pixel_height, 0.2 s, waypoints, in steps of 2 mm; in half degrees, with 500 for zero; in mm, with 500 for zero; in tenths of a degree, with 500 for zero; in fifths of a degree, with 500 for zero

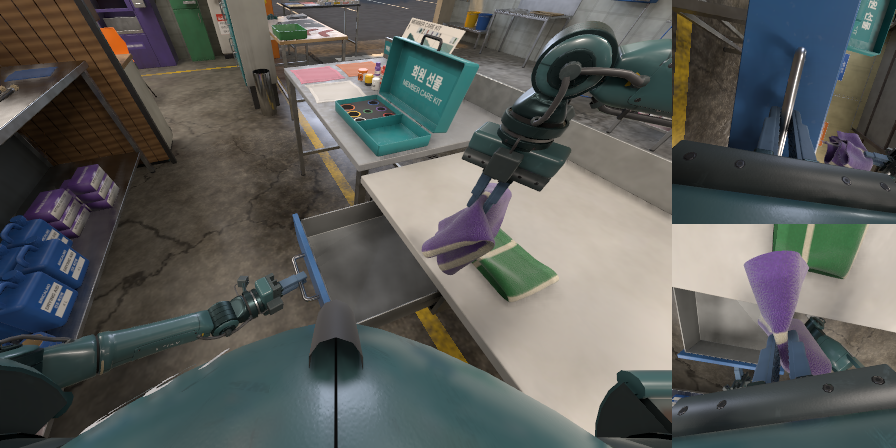R 251 278 299, 0 100 2, 71 1 -70, 12. L -96 579 319, 79 17 59, 17 -98 6, 12. Base. Head 0 48. Camera 1312, 0 74 67, 100 0 0

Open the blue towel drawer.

R453196516504506503494 L300278367500500501489 B500500500 E499500
